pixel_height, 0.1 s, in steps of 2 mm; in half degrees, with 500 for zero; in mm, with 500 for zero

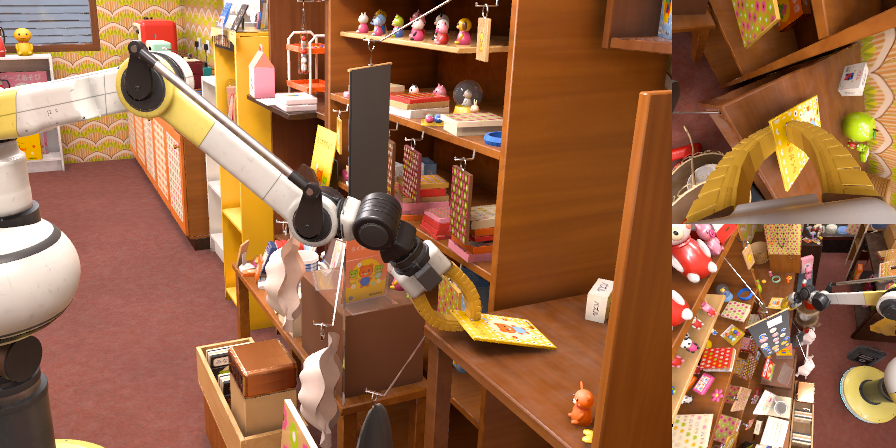R 236 550 1124, 64 75 13, 74 -66 15, 5. Camera 1295, 0 31 95, 100 0 0

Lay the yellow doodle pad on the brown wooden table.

R469322372500500502534
